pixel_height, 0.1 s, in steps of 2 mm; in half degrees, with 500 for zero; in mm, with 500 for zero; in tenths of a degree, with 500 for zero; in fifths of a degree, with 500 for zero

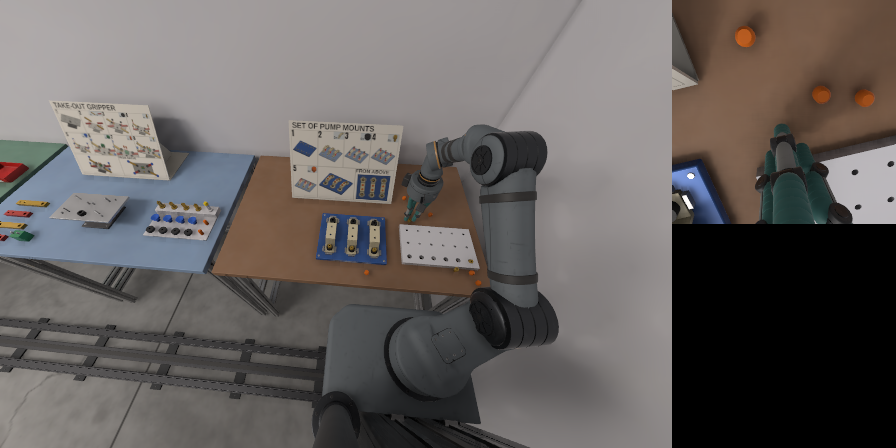R 289 707 512, 0 100 0, 91 0 42, 19. Base. Head 5 56. Camera 1586, 0 83 56, 100 0 0

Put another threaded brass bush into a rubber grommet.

R409215440500500500506 B500500500
